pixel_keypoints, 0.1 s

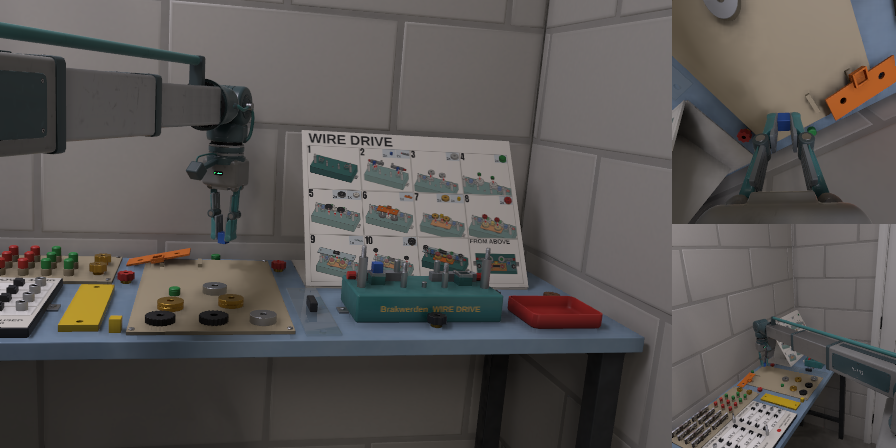R -205 14 1256, -6 98 19, -93 -13 34, 15. Base. Camera 331, 6 -98 -19

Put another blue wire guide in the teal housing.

R410374481415476484400473480
